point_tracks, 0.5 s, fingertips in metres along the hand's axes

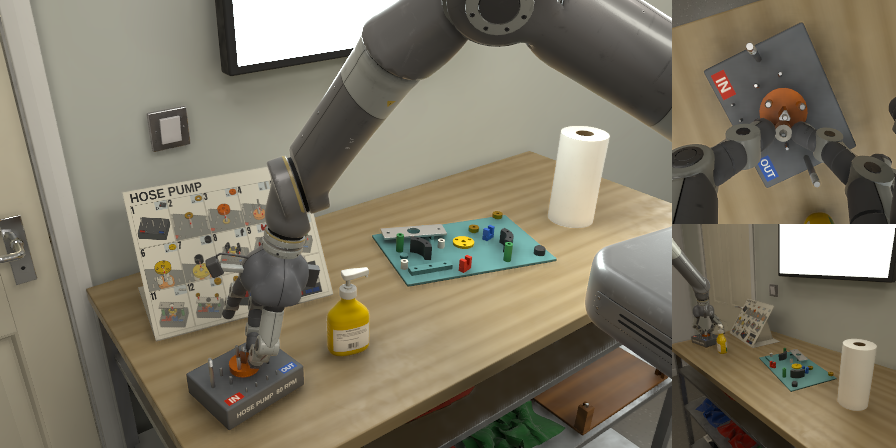R -125 190 991, -26 88 40, -25 -46 85, 13, tips 0 -20 176, 30 98 175, 0 16 178, -30 95 176. Base. Camera 1535, -1 -89 -46
0: (271.7, 280.2, 0.943)
1: (255.8, 352.4, 0.977)
2: (252.9, 339.2, 1.005)
3 thumb: (0.000, -0.020, 0.176)
4 index: (0.030, 0.098, 0.175)
5 middle: (0.000, 0.016, 0.178)
6 ring: (-0.030, 0.095, 0.176)
base: (0.000, 0.000, 0.000)

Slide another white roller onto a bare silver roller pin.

0: (278.3, 223.0, 0.923)
1: (265.3, 301.7, 0.951)
2: (258.7, 285.0, 0.990)
3 thumb: (0.000, -0.026, 0.176)
4 index: (0.030, 0.118, 0.162)
5 middle: (0.000, 0.024, 0.178)
6 ring: (-0.030, 0.116, 0.163)
